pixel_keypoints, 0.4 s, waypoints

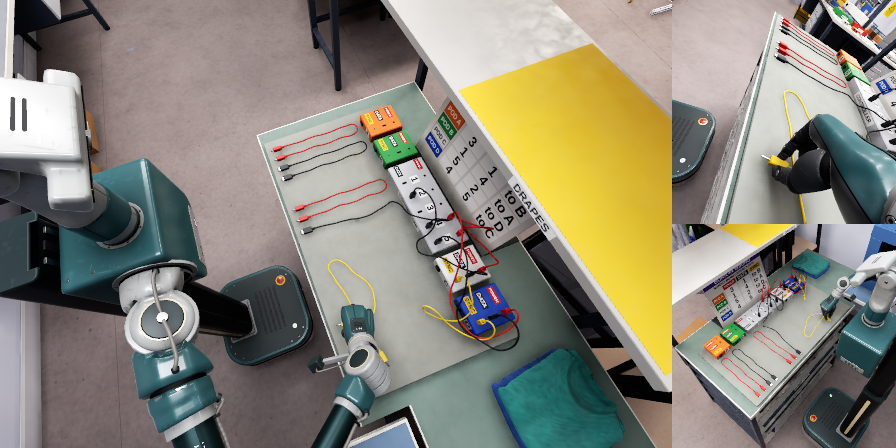R 30 264 828, -5 39 92, -7 -92 38, 0, tips 15 39 125, 15 60 126, 6 45 62, -10 42 56, -22 41 51. Base. Camera 1723, -5 -38 -92

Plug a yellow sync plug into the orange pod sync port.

R512637519508649517508637517t501515495i503483494m500500500r500500500l501499501 B500500500
